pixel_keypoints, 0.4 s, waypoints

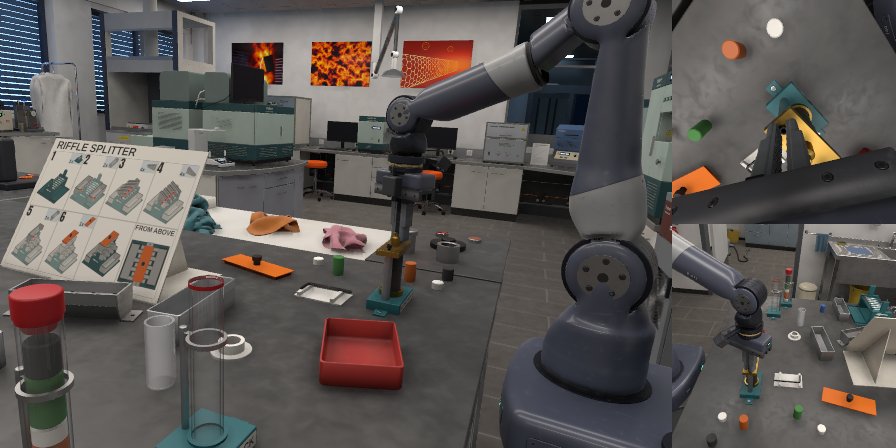R 125 19 907, -5 97 22, 65 20 -73, 9. Base. Camera 341, 5 -97 -22

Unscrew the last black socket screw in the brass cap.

R568421500558513487568513513 B500500500
